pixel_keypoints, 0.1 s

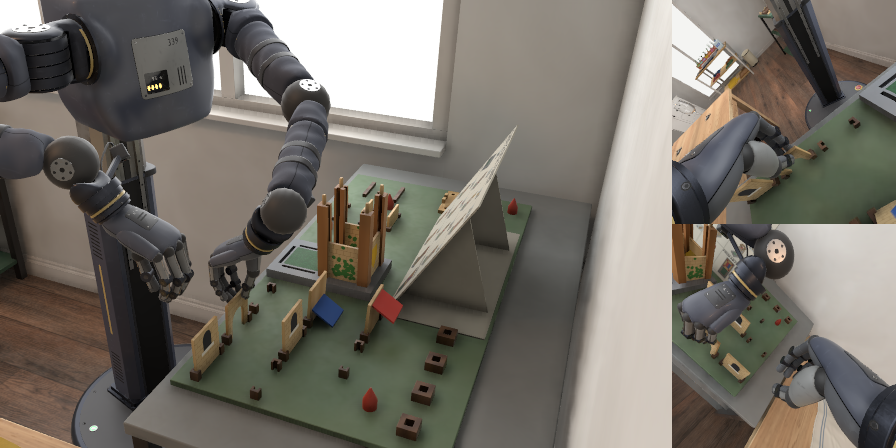R -257 90 1011, -1 88 48, 98 10 -14, 17, tips 15 31 125, 21 63 125, 4 62 126, -13 63 121, -28 65 109. L -171 119 1214, -2 87 49, 89 24 -40, 1, tips 16 -39 125, 21 -55 126, 4 -54 125, -13 -52 122, -28 -51 110. Base. Camera 784, 2 -88 -48

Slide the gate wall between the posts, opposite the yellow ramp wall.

R319483500316587500341591500t500500500i500500500m500500500r500499500l500500500 L401508498408597499401593497t501483494i499509497m500503499r501504498l500500500
